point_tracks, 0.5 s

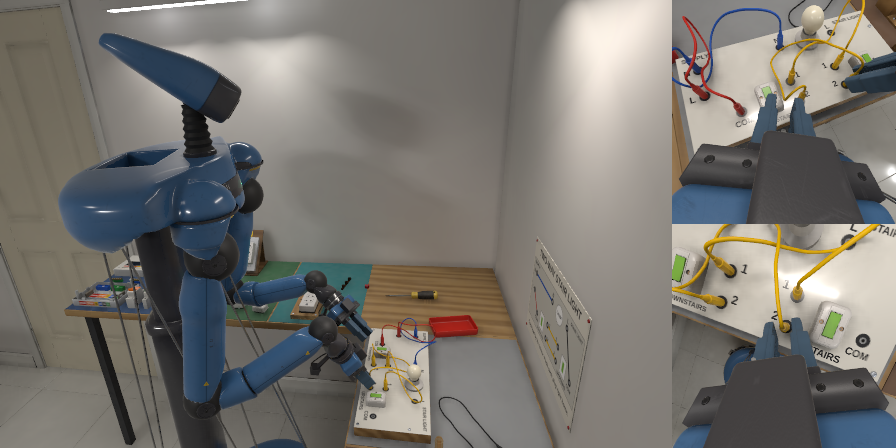R 86 431 1162, 53 72 46, 33 32 -89, 19. L 89 337 1284, 69 68 -24, -63 40 -67, 19. Base. Camera 888, -6 -93 -36
0: (343.4, 353.6, 1.107)
1: (363.1, 373.9, 1.179)
2: (368.6, 383.1, 1.145)
10: (336.9, 304.5, 1.313)
11: (360.4, 336.7, 1.271)
12: (367.8, 329.3, 1.297)
base: (0.000, 0.000, 0.000)

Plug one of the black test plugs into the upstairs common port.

0: (345.0, 335.3, 1.073)
1: (363.5, 361.7, 1.138)
2: (370.4, 369.0, 1.103)
10: (329.5, 289.9, 1.319)
11: (352.3, 321.7, 1.279)
12: (359.7, 314.8, 1.305)
